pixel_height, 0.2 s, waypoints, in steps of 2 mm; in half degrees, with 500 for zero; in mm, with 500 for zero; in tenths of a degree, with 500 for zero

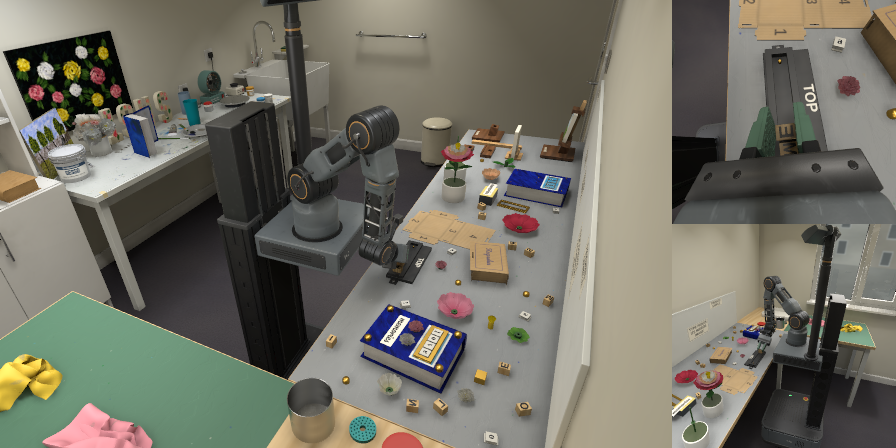R 155 814 1124, 45 58 68, 88 -15 -45, 25. Base. Camera 1677, -3 53 85, 100 5 0

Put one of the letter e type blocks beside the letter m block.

R399254429499499499495 B500500500
